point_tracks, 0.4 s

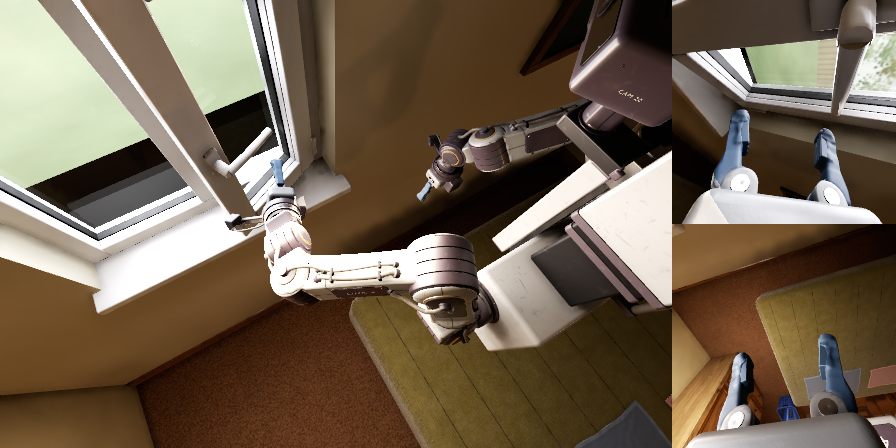R 259 -92 876, 0 39 92, 87 -45 19, 72. L -123 -82 677, -25 -65 72, 21 -76 -62, 72. Base. Camera 2161, 0 -39 -92
0: (448.8, 162.3, 0.766)
1: (419.9, 195.6, 0.868)
2: (448.7, 180.3, 0.885)
10: (282.2, 220.9, 0.591)
11: (276.2, 162.4, 0.649)
12: (272.0, 200.5, 0.705)
base: (0.000, 0.000, 0.000)

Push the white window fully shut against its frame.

0: (448.9, 162.2, 0.766)
1: (420.0, 195.5, 0.867)
2: (448.8, 180.2, 0.885)
10: (303.9, 213.9, 0.585)
11: (279.0, 149.5, 0.609)
12: (281.7, 184.1, 0.683)
